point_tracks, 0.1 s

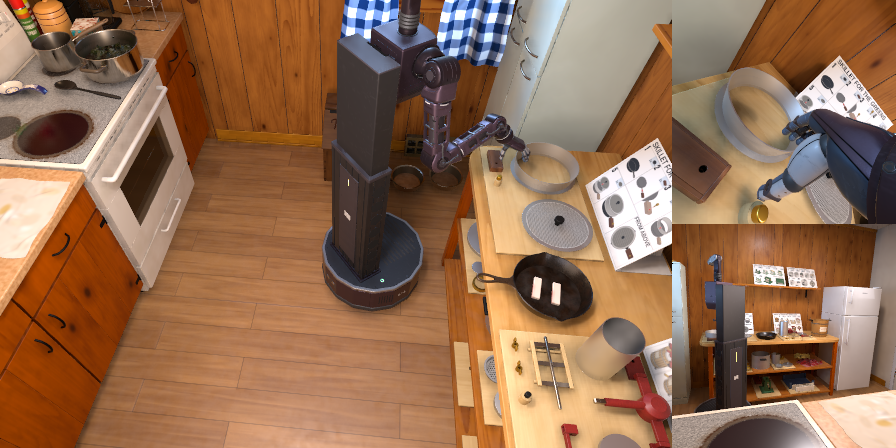R 699 -264 1814, 10 67 74, 99 -3 -11, 72, tips 12 -3 105, 18 81 105, 3 82 105, -10 82 103, -23 82 89. Base. Camera 1352, 0 -64 -77
0: (517.6, 131.4, 1.725)
1: (499.7, 156.7, 1.819)
2: (523.8, 155.7, 1.808)
3: (0.012, -0.003, 0.105)
4: (0.018, 0.081, 0.105)
5: (0.003, 0.082, 0.105)
6: (-0.010, 0.082, 0.103)
7: (-0.023, 0.082, 0.089)
base: (0.000, 0.000, 0.000)

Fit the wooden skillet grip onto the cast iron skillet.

0: (510.8, 126.1, 1.756)
1: (492.1, 149.3, 1.855)
2: (515.6, 149.5, 1.845)
4: (0.018, 0.082, 0.105)
6: (-0.010, 0.082, 0.102)
